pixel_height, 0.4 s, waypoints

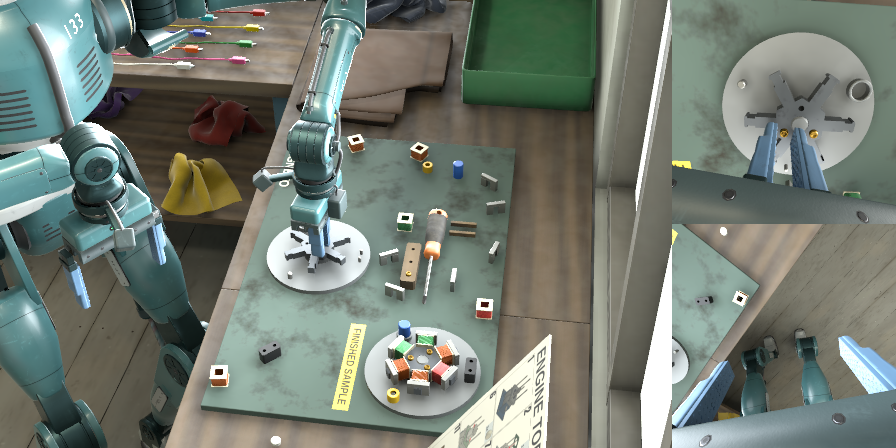R -342 1044 1070, 0 100 0, -76 0 -65, 110. L -87 1243 1330, 0 100 0, 34 0 94, 16. Base. Camera 1301, -3 67 74, 100 5 0

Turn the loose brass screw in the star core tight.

R120275256 L320243057500395500500 B500500500
